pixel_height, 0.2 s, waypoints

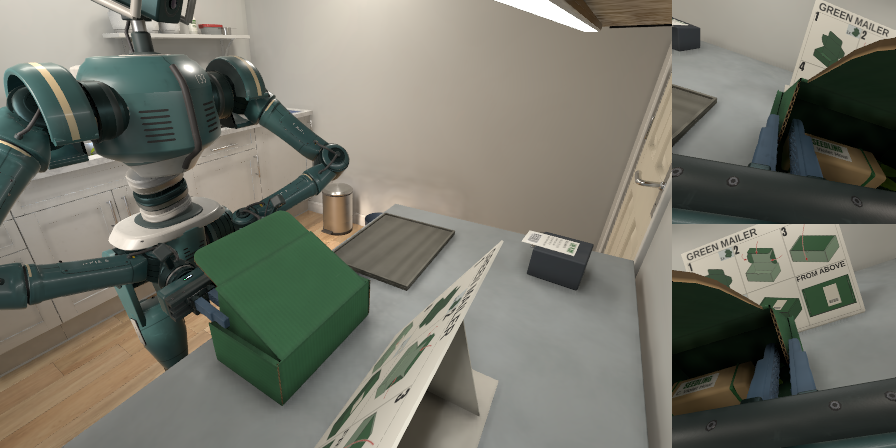R -189 406 470, 79 13 -59, -60 8 -79, 12. L -52 409 659, 82 15 -55, -54 -9 -84, 13. Base. Camera 517, -1 45 89, 100 1 0

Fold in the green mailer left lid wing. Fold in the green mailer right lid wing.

R227315109500499501511 L314257107501499500511 B500500500
